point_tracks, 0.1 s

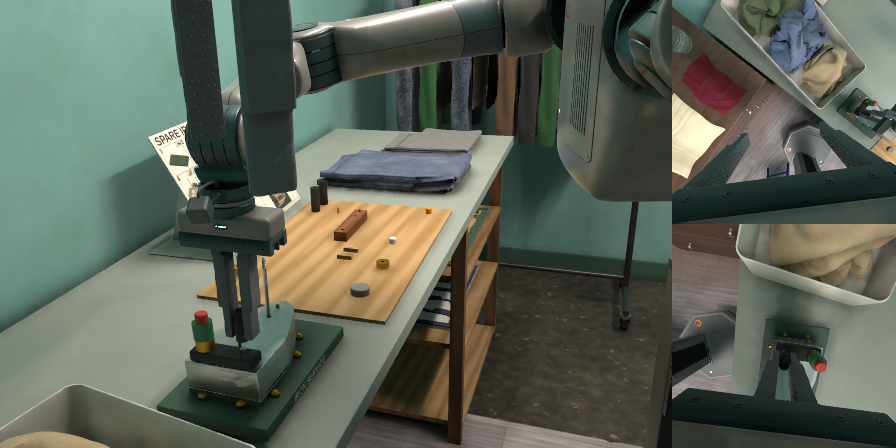R -124 136 885, 4 93 35, -93 -9 35, 17. L -62 -49 408, 4 93 36, -41 -31 86, 128. Base. Camera 565, -4 -93 -35
0: (232.3, 242.4, 0.842)
1: (253.5, 328.0, 0.878)
2: (229.0, 324.0, 0.891)
10: (211.8, -72.0, 0.365)
11: (203.6, 120.9, 0.471)
12: (273.7, 171.3, 0.345)
base: (0.000, 0.000, 0.000)

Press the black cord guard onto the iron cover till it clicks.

0: (232.1, 249.5, 0.844)
1: (249.6, 334.2, 0.881)
2: (231.6, 331.2, 0.891)
10: (211.4, -71.7, 0.365)
11: (203.3, 121.1, 0.471)
12: (273.3, 171.7, 0.344)
